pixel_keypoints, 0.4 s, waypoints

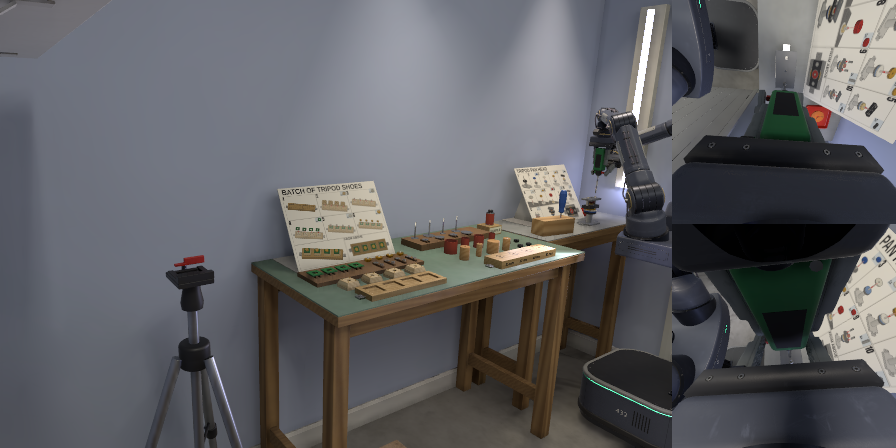R 1283 -250 2448, -69 65 -32, -56 -20 80, 54. L 1283 -301 2442, -2 97 23, -56 -20 81, 42. Base. Camera 548, 2 -97 -23

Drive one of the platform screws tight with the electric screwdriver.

R771416507768440504749437510 L765369500756405498767406502 B500500500
